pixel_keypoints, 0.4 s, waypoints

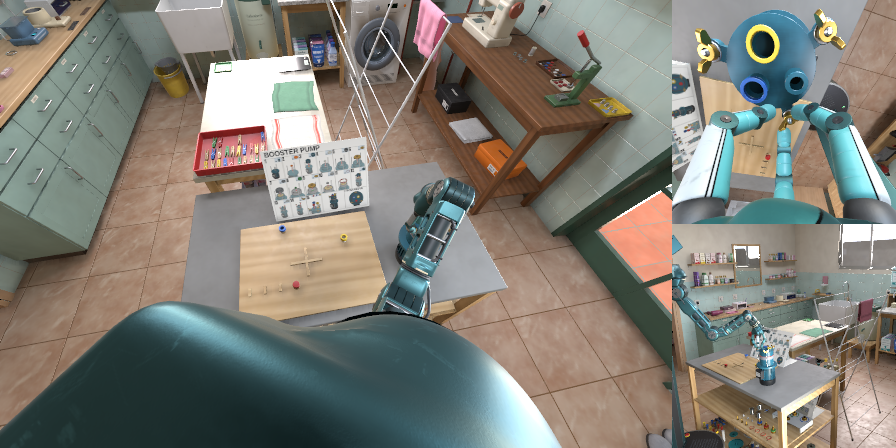R 254 7 772, 0 54 84, -10 84 -54, 25, tips 0 -20 153, 16 9 153, -20 12 154. Base. Head 34 57. Camera 934, 0 -54 -84

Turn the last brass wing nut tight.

R595466501582496496582508507t500499500i505502502m517490492
